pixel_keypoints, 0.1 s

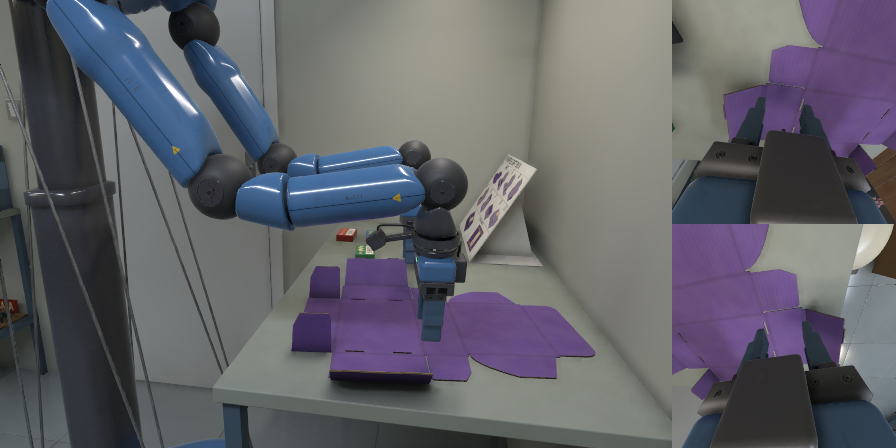R 146 154 720, 0 94 35, -7 35 -93, 50. L 171 73 1051, -1 99 13, -7 12 -99, 50. Base. Camera 412, 0 -97 -24

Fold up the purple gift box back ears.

R614570505605655501612693500 L586486506586568509582557509 B500500500
